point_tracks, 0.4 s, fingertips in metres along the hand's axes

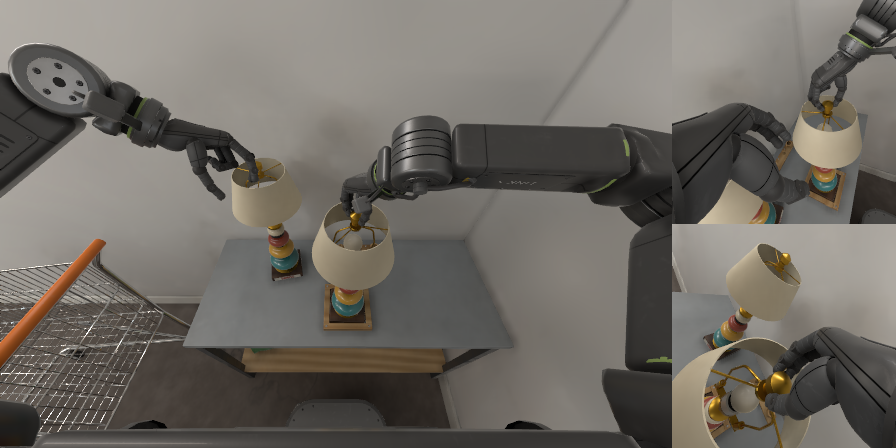R 40 -17 448, 1 68 74, -52 -63 58, 21, tips 12 21 104, 20 54 105, 5 55 105, -8 36 47, -18 35 43. L -165 -66 371, 36 82 44, -67 56 -49, 47, tips 12 -9 105, 20 -69 105, 5 -69 105, -8 -34 55, -18 -32 50. Base. Head 0 48. Camera 806, 0 -67 -74
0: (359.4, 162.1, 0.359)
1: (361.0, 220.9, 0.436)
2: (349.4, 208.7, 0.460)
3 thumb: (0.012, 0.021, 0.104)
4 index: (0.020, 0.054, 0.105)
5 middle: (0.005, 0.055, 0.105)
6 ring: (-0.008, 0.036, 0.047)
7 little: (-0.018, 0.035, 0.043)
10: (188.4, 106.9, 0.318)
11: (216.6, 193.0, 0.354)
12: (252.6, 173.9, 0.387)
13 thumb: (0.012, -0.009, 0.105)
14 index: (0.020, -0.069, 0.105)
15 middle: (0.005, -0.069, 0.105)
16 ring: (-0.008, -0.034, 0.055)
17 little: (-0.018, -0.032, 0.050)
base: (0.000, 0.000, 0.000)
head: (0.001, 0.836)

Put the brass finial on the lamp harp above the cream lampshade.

0: (359.7, 161.9, 0.359)
1: (353.0, 218.7, 0.440)
2: (357.1, 210.2, 0.456)
3 thumb: (0.014, 0.034, 0.101)
4 index: (0.019, 0.049, 0.103)
5 middle: (0.005, 0.049, 0.103)
6 ring: (-0.009, 0.035, 0.047)
7 little: (-0.018, 0.034, 0.044)
10: (188.3, 106.7, 0.318)
11: (216.5, 192.9, 0.354)
12: (252.6, 173.8, 0.387)
14 index: (0.020, -0.068, 0.105)
15 middle: (0.005, -0.068, 0.105)
base: (0.000, 0.000, -0.001)
